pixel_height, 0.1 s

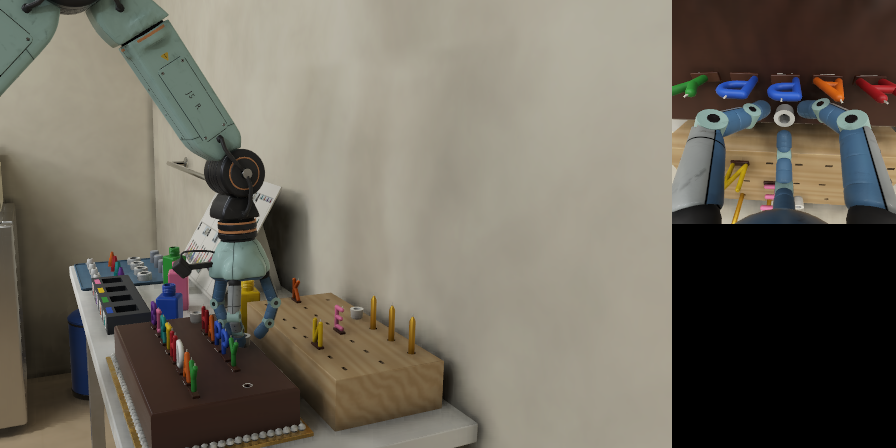R -140 345 965, 5 100 -3, 7 2 100, 34, tips 0 -25 147, 22 12 146, -21 13 146. Base. Camera 433, 0 17 98, 100 -2 0

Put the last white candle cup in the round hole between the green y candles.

R243317112500500500501t500499500i500500500m499501500 B500500500
